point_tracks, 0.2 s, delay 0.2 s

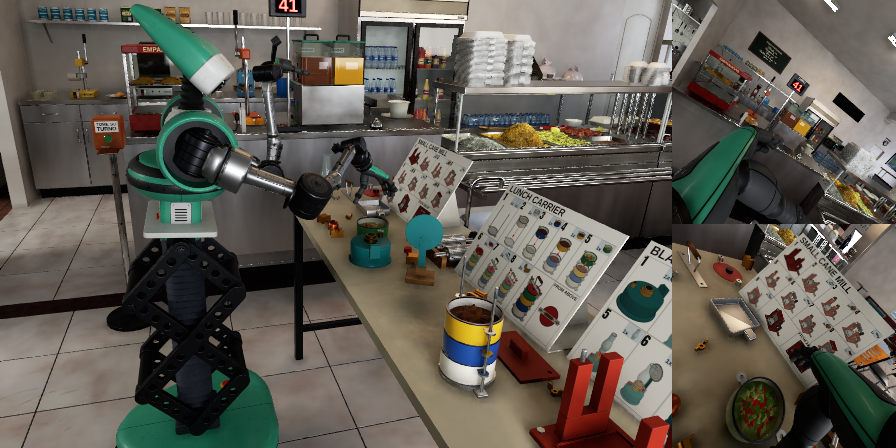R 120 -84 1697, -1 94 35, 75 -22 62, 96, tips 15 -26 114, 21 120 115, 4 121 116, -12 122 112, -28 118 92. L -138 -551 1788, 75 -5 66, 60 48 -64, 96, tips 15 12 123, 21 -106 124, 4 -106 125, -13 -107 122, -28 -104 102. Base. Camera 646, 2 -94 -35
0: (372.0, 163.1, 1.655)
1: (358.1, 201.3, 1.661)
2: (382.6, 194.7, 1.733)
3: (0.015, -0.026, 0.114)
4: (0.021, 0.120, 0.115)
5: (0.004, 0.121, 0.116)
6: (-0.012, 0.122, 0.112)
7: (-0.028, 0.118, 0.092)
10: (267.8, 62.1, 1.709)
11: (305.3, 72.3, 1.751)
12: (287.4, 62.9, 1.826)
13: (0.015, 0.012, 0.123)
14: (0.021, -0.106, 0.124)
15: (0.004, -0.106, 0.125)
16: (-0.013, -0.107, 0.122)
17: (-0.028, -0.104, 0.102)
base: (0.000, 0.000, 0.000)

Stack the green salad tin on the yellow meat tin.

0: (371.9, 169.9, 1.663)
1: (358.0, 208.0, 1.669)
2: (382.4, 201.1, 1.741)
3: (0.015, -0.028, 0.115)
7: (-0.028, 0.118, 0.091)
